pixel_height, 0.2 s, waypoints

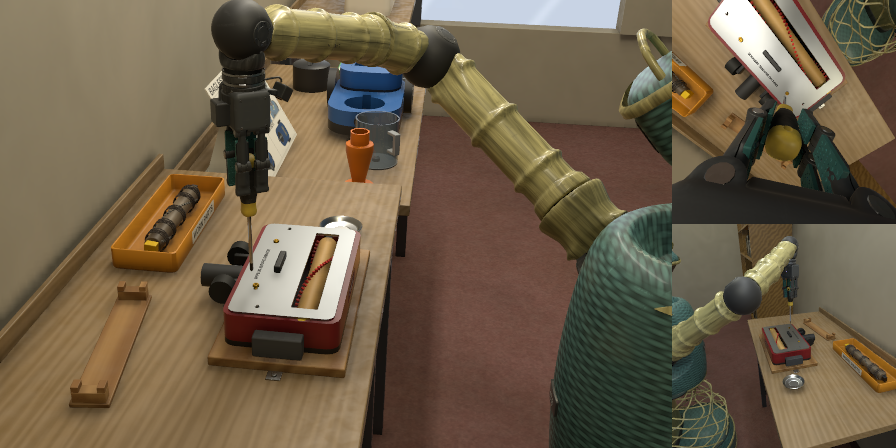R -129 511 1190, 0 100 0, 41 0 -91, 31. Camera 744, 1 44 90, 100 -2 0

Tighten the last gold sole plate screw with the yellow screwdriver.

R244184224500480500491
